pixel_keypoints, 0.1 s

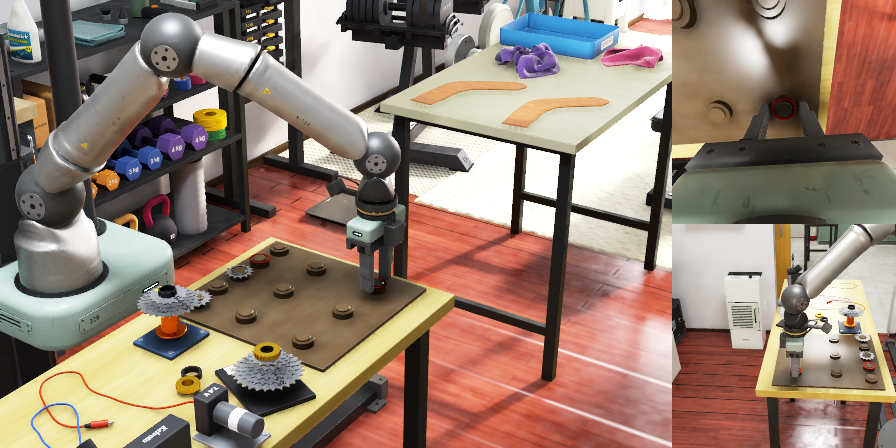R 68 92 1827, 1 90 43, 57 -36 74, 42. Camera 900, -1 -90 -43

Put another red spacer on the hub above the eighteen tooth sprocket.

R539484500536583508542576492
